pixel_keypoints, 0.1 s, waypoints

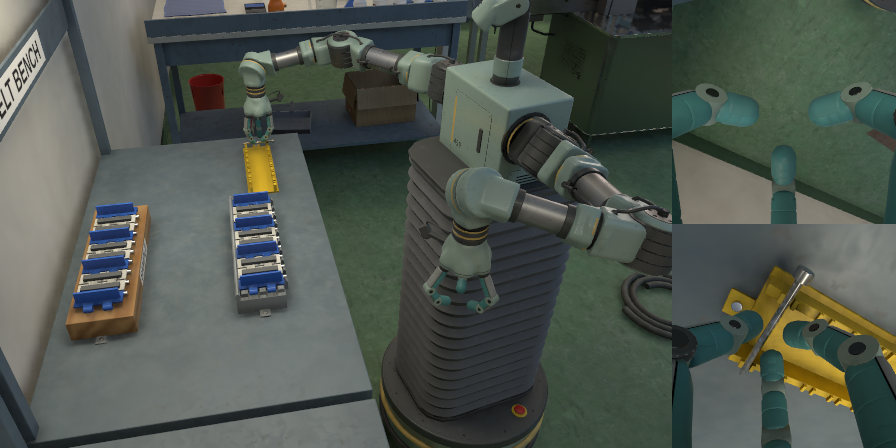R -248 -283 1936, 1 82 58, 18 57 -80, 22, tips 0 -25 147, 7 4 147, -24 2 151. L 227 143 1089, 1 82 58, 26 -56 79, 36, tips 0 26 132, 23 -13 132, -22 -13 132. Base. Camera 942, -1 -81 -58

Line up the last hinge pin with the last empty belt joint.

R422326505424373503424379507t500501500i500500500m501500500 L629537500623600498620627502t500501500i500499500m500500500 B500501500
